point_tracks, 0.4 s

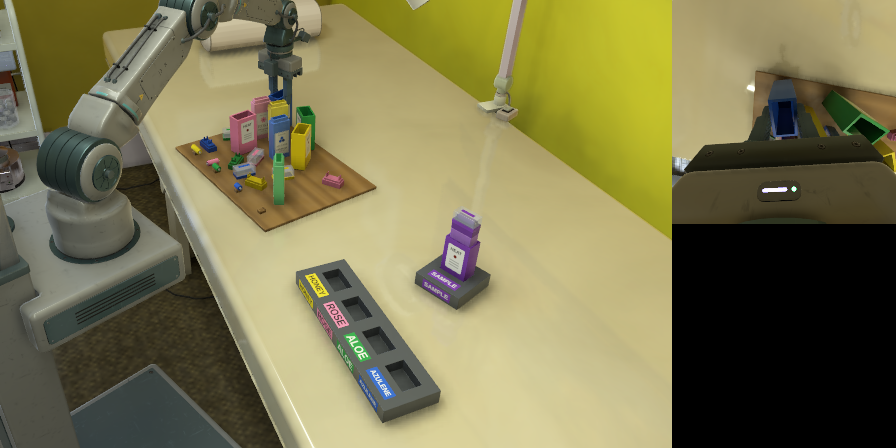R -145 -331 1781, -4 81 59, 79 38 -47, 34. Base. Camera 886, 4 -81 -59
0: (279.0, 53.1, 1.710)
1: (271.9, 93.9, 1.794)
2: (287.3, 99.9, 1.768)
base: (0.000, 0.000, 0.000)

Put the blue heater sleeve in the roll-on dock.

0: (278.8, 34.9, 1.682)
1: (272.0, 77.3, 1.765)
2: (287.0, 82.8, 1.741)
